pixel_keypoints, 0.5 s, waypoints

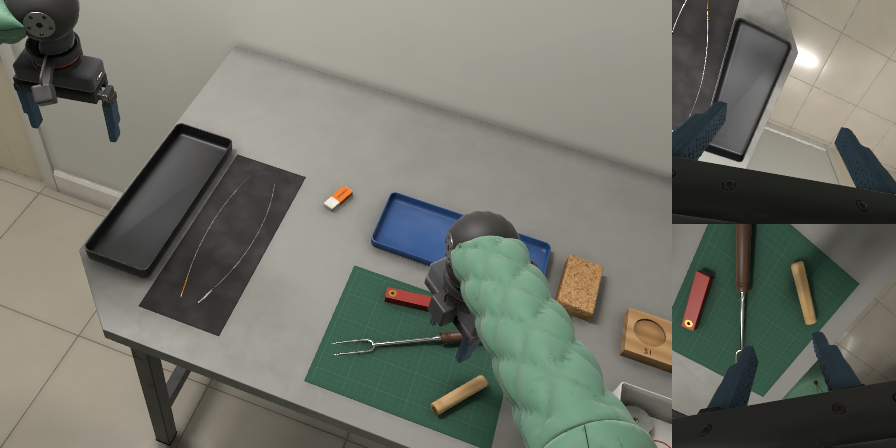R 163 158 1011, -6 62 78, 47 70 -53, 56. L -392 -148 1068, -9 63 78, -98 -18 3, 110. Camera 1018, 9 -62 -78

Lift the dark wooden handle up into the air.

R648558593627594586640657583 L222256499
